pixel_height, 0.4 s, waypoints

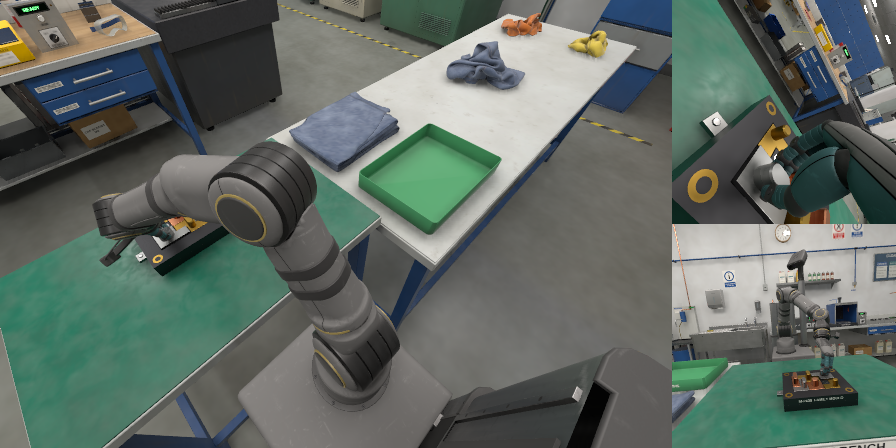R -397 536 391, 14 98 17, -67 -4 74, 14, tips 14 26 104, 19 52 106, 6 52 106. Base. Camera 598, 0 79 61, 100 0 0

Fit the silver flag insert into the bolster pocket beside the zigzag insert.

R165233056500500500486t500518493i500489496m500493497 B500500500
